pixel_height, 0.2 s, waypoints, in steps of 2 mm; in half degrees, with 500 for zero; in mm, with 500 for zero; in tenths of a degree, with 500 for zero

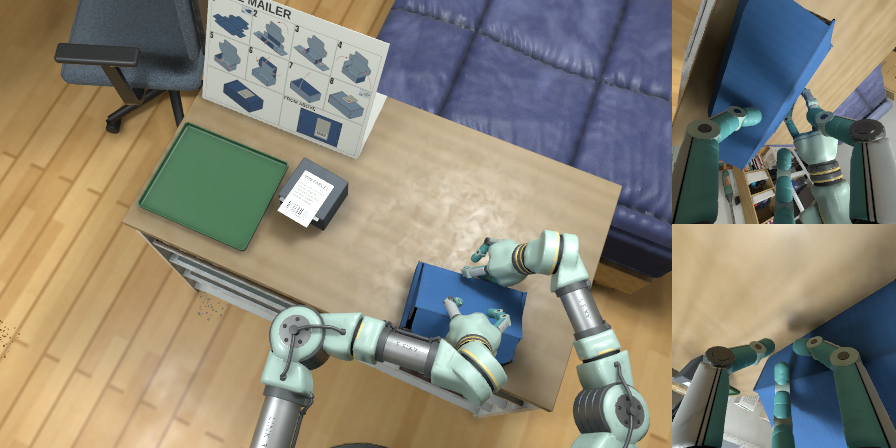R 298 1250 347, -40 91 14, -14 9 -99, 24, tips 0 -20 147, 17 10 147, -17 8 146. L 255 1134 217, 20 83 52, -69 -26 67, 56, tips 0 36 147, 31 -18 146, -31 -18 146. Base. Camera 2052, 0 94 34, 100 0 0

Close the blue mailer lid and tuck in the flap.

R475267401500500500501t500500499i500500500m500504500 L468317445496499502502t500500500i501499501m499500500 B500500500
